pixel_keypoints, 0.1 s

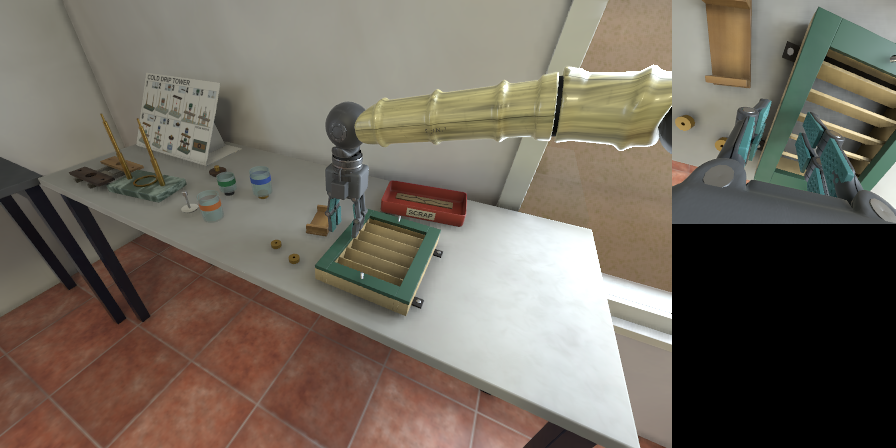R 24 -2 716, 0 81 59, 91 25 -34, 45. Base. Camera 498, 0 -81 -59

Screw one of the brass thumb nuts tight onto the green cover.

R500424493486490484514495504 B500500500
